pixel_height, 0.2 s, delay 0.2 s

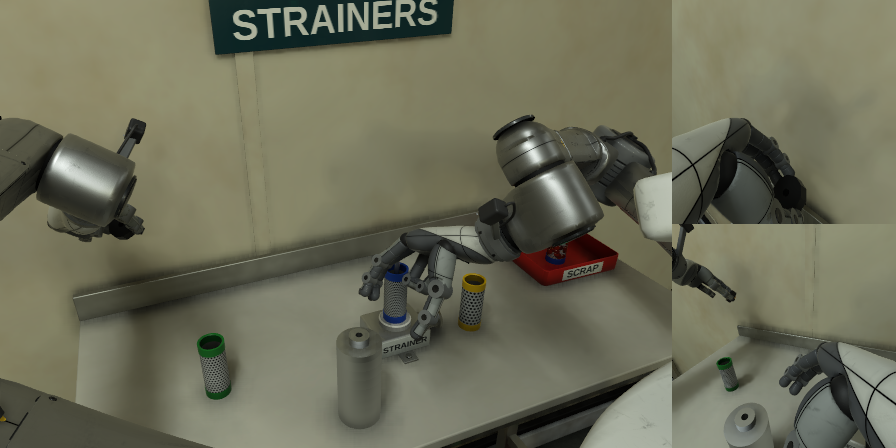R 64 417 553, -53 79 -31, -51 0 86, 79, tips 11 3 134, 26 99 135, 7 98 136, -11 43 71. L -319 355 679, 19 74 65, 96 0 -28, 32, tips 14 -25 134, 26 -73 135, 8 -73 135, -11 -47 60. Base. Camera 574, -1 47 88, 100 2 0

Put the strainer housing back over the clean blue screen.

R392310152499499501500t500501500i500500500m500500500r500500499 L119223218500500500485t499476493i498512497m499511495r500500500 B500500500
